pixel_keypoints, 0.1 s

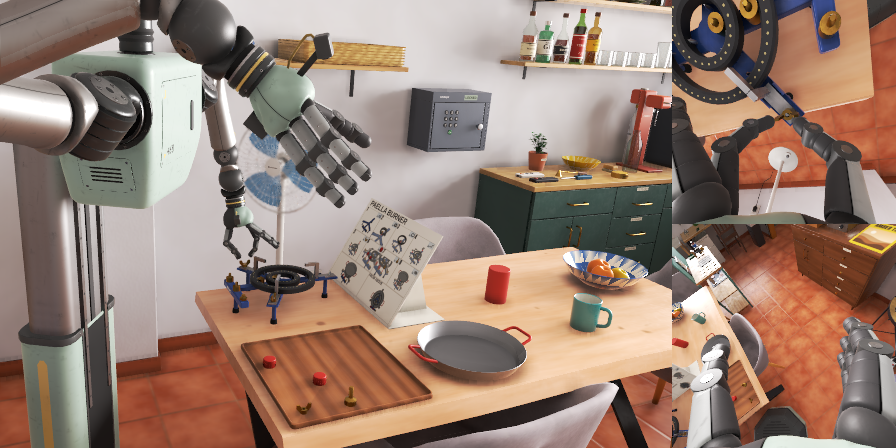R 22 -81 771, 76 62 20, -14 46 -87, 126, tips 0 -75 145, 23 74 147, 0 74 147, -23 74 147. L -285 90 1932, 15 98 15, -99 15 -3, 21, tips 0 20 145, 23 -102 129, 0 -19 146, -23 -103 129. Base. Camera 789, 6 -95 -29

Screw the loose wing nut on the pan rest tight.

R442306500523371500509437500 L401485499403543500412540500t500498500i500499499m500501500r500500500 B500500500
